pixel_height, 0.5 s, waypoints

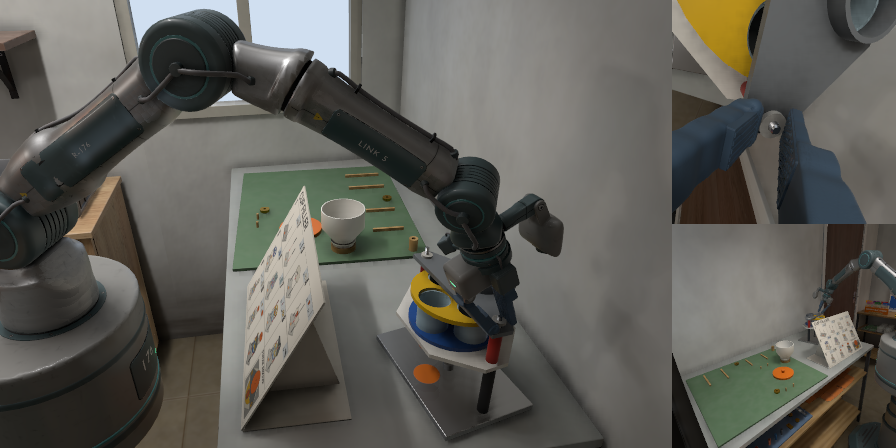R 256 510 612, 37 92 15, 85 -40 34, 19. Base. Camera 733, -1 49 87, 100 1 0

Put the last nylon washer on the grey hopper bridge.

R503315223499500500515 B500500500
